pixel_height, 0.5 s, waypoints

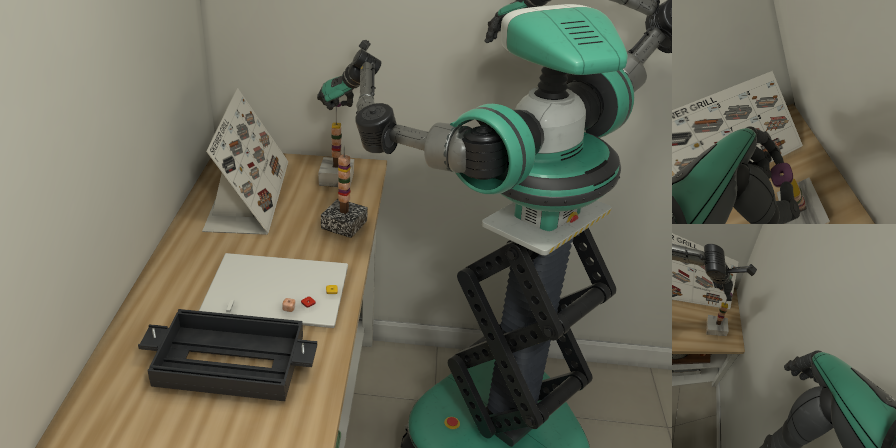R 463 706 1928, 0 100 0, -66 0 75, 96, tips 15 -12 123, 21 106 124, 4 106 125, -13 107 122, -28 104 102. L -3 930 2013, 9 93 36, 99 -3 -16, 13, tips 17 -27 106, 18 -66 107, 6 -45 63, -10 -43 56, -22 -42 51. Base. Camera 1182, 0 56 83, 100 1 0

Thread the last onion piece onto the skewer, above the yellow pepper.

R505043476 L336116218499499494487t502488495i502512495m500500501r500500500l501501501 B500500500
